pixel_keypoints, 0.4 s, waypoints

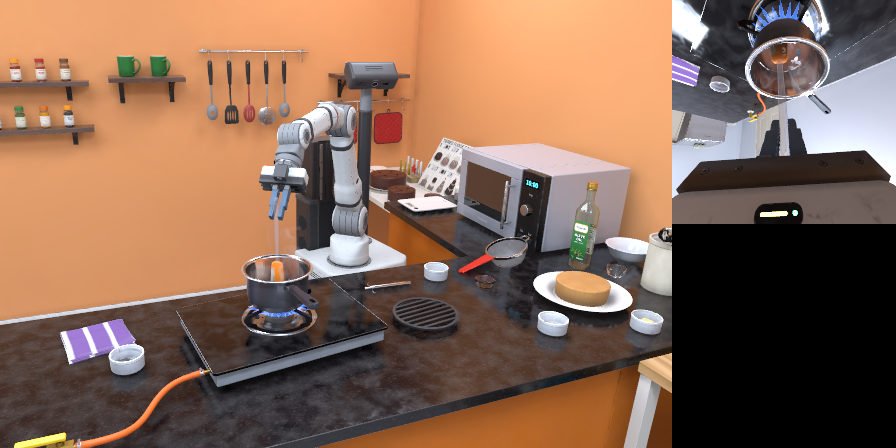R -144 -24 1353, -15 90 -42, 98 8 -18, 11. Base. Camera 740, 2 -94 -33

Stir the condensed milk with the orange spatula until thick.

R436429458423495456430496457
